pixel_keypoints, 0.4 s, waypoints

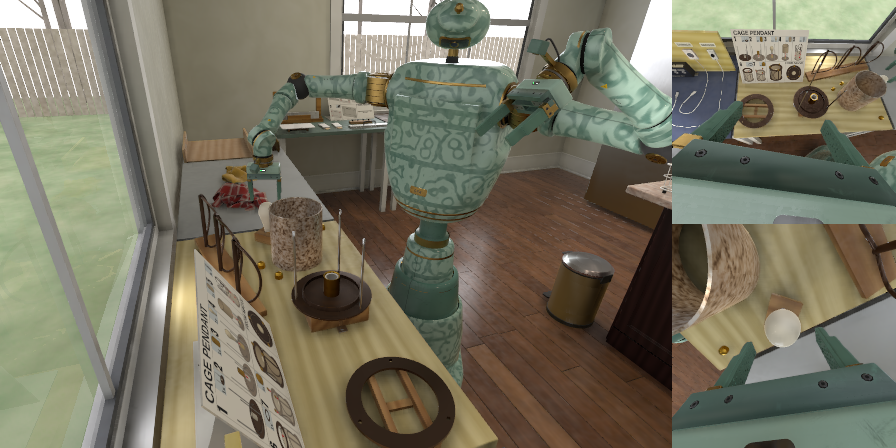R -251 -97 1349, -2 89 45, -100 1 -7, 84. L 309 -175 728, -73 66 17, -11 -36 93, 110. Base. Camera 698, 2 -89 -45

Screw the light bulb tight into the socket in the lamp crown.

R429435521445481520417482520 L710296500
